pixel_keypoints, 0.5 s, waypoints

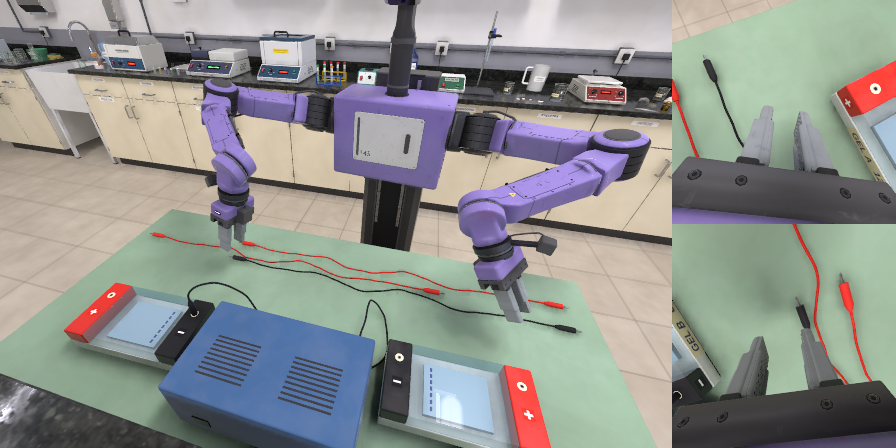R -264 43 771, -21 82 54, 46 -41 79, 38. L 358 171 595, 40 91 11, -77 40 -50, 26. Base. Camera 583, 1 -80 -59

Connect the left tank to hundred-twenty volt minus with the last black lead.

R417486534396537544406518540 L713562514741641524735610555 B500500500
